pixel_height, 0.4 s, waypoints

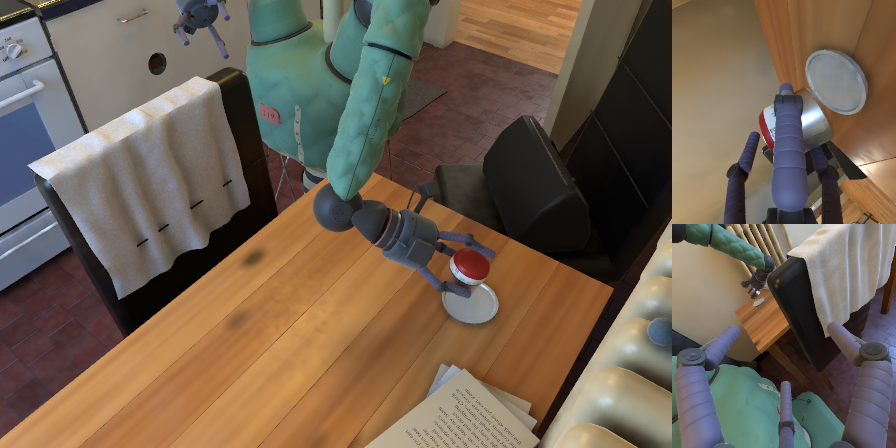R -265 534 1092, 41 26 -88, -89 -9 -44, 102. L 215 666 565, 89 45 -12, -44 89 5, 72. Camera 757, 0 71 71, 100 1 0

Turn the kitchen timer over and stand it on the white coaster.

R213039223500500500501 L479277068495508469496
